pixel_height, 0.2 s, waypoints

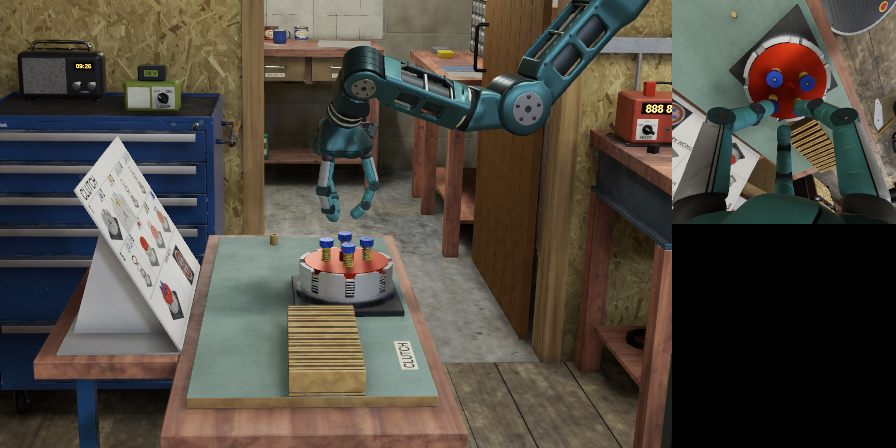R 16 425 1578, 2 100 -2, 46 -3 -89, 29, tips 0 -23 152, 20 11 152, -20 12 152. Base. Camera 597, 0 27 96, 100 -2 0

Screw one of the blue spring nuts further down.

R348209172500462500501t500499500i500500500m500500500 B500500500
